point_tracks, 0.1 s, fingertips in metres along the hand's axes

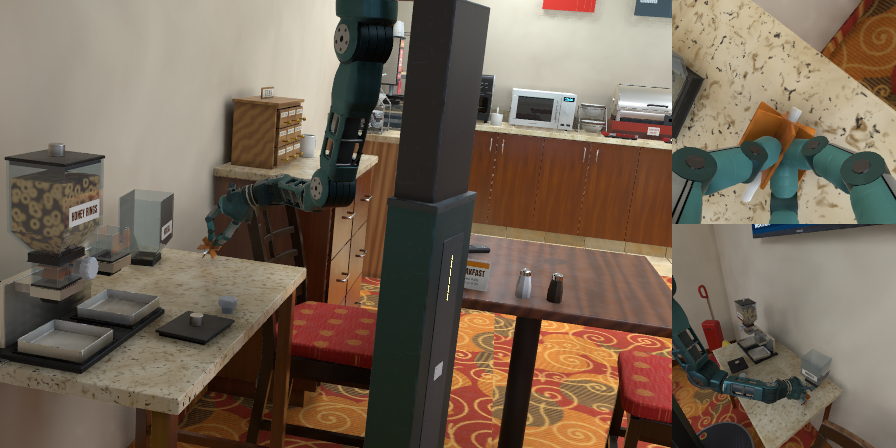R -328 42 2025, -55 76 35, 83 56 8, 0, tips 0 -11 152, 6 3 152, -6 4 151. Base. Camera 585, 8 -97 -22
0: (237.0, 204.6, 1.983)
1: (211.9, 236.3, 2.025)
2: (218.1, 240.4, 2.026)
3 thumb: (0.000, -0.011, 0.152)
4 index: (0.006, 0.003, 0.152)
5 middle: (-0.006, 0.004, 0.151)
base: (0.000, 0.000, 0.000)

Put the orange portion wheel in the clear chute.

0: (230.0, 195.9, 1.946)
1: (204.3, 229.1, 1.984)
2: (211.5, 233.3, 1.987)
3 thumb: (0.000, 0.004, 0.144)
4 index: (-0.010, -0.007, 0.140)
5 middle: (0.010, -0.006, 0.140)
